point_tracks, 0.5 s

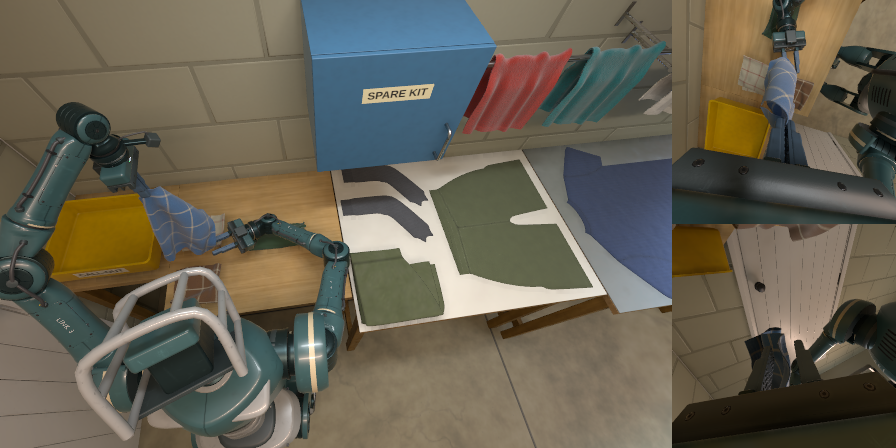R -409 78 1008, -79 38 -49, 54 81 -23, 29. L -467 -80 734, -2 50 87, 25 84 -48, 2. Base. Camera 1080, 2 -49 -87
0: (246.0, 232.2, 1.066)
1: (209.4, 240.2, 1.013)
2: (215.9, 252.5, 1.002)
10: (112.7, 155.9, 0.630)
11: (142.8, 193.8, 0.728)
12: (143.3, 186.5, 0.739)
base: (0.000, 0.000, 0.000)

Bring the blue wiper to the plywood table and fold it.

0: (246.1, 232.1, 1.066)
1: (210.0, 241.1, 1.013)
2: (215.4, 251.3, 1.003)
10: (112.7, 155.9, 0.630)
11: (142.8, 193.4, 0.729)
12: (143.3, 186.9, 0.738)
